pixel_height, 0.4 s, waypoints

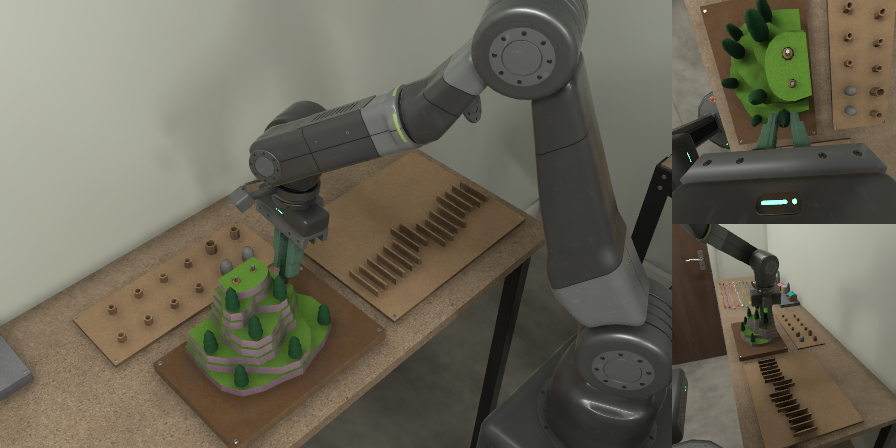R -80 848 820, -13 98 -12, -64 1 77, 18. Base. Camera 972, 0 68 73, 100 1 0

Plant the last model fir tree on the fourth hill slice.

R286268113501500499497
